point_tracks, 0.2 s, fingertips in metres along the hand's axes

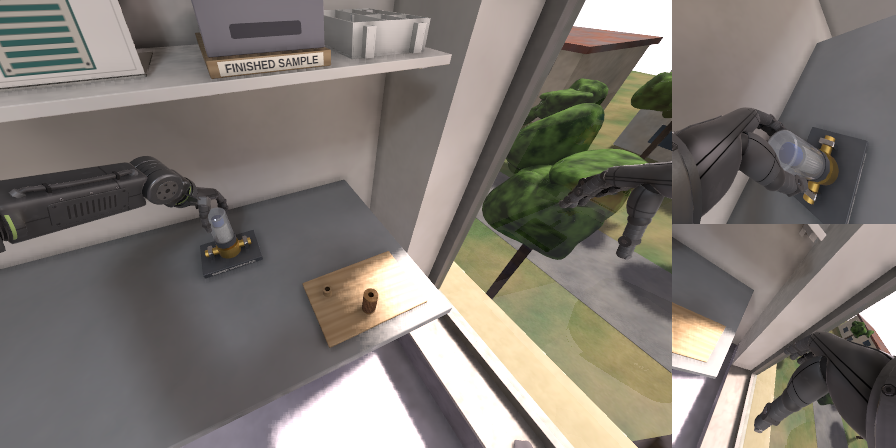R 360 0 359, 0 72 69, -6 -69 72, 81, tips 13 -10 103, 18 89 104, 3 90 105, -11 90 102, -24 88 86. L -308 -13 661, -1 74 67, -14 67 -73, 61, tips 13 -3 105, 20 -76 105, 5 -76 105, -8 -34 53, -18 -33 49. Base. Camera 1412, 0 -72 -69
0: (670.7, 142.1, 0.277)
1: (624.9, 250.7, 0.323)
2: (567.5, 200.5, 0.396)
3 thumb: (0.013, -0.010, 0.103)
4 index: (0.018, 0.089, 0.104)
5 middle: (0.003, 0.090, 0.105)
6 ring: (-0.011, 0.090, 0.102)
7 little: (-0.024, 0.088, 0.086)
10: (198.5, 177.6, 0.580)
11: (207.1, 228.5, 0.631)
12: (222.1, 207.9, 0.690)
13 thumb: (0.013, -0.003, 0.105)
14 index: (0.020, -0.076, 0.105)
15 middle: (0.005, -0.076, 0.105)
16 ring: (-0.008, -0.034, 0.053)
17 little: (-0.018, -0.033, 0.049)
base: (0.000, 0.000, 0.000)

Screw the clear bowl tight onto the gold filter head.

0: (670.5, 142.2, 0.277)
1: (624.6, 250.7, 0.323)
2: (567.4, 200.5, 0.396)
10: (197.9, 176.7, 0.579)
11: (217.6, 226.1, 0.636)
12: (212.5, 207.4, 0.688)
14 index: (0.020, -0.075, 0.105)
15 middle: (0.006, -0.076, 0.105)
16 ring: (-0.008, -0.034, 0.055)
